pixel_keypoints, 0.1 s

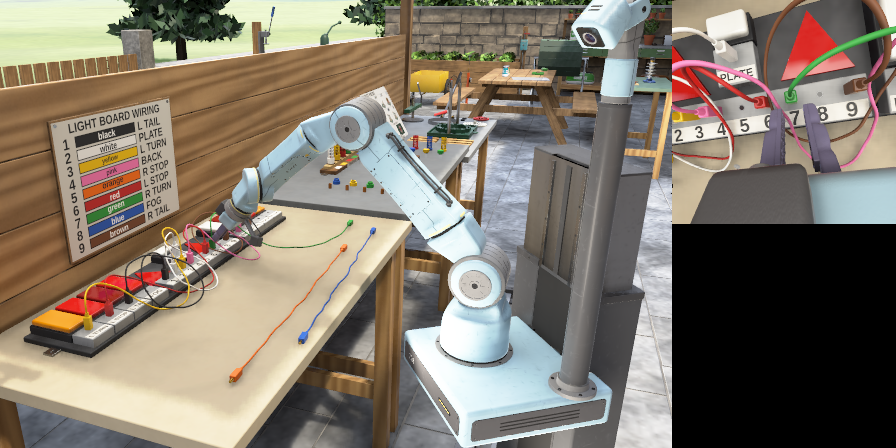R -305 30 1548, -60 65 48, 35 -32 88, 19. Base. Camera 1460, 0 -94 -33

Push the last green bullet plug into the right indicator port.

R411447491383503486392493491 B500500500
